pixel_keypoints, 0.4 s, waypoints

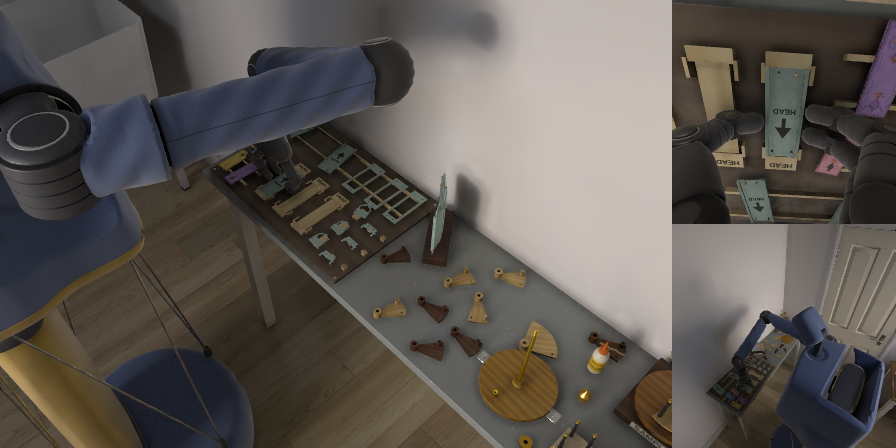R -150 -115 1728, 7 66 75, -65 -54 53, 46, tips 0 -35 159, 15 33 160, -15 33 160. Base. Camera 2033, -5 -66 -75

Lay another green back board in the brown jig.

R439372498454432497437413499t500500499i500500500m500500500 B500500500
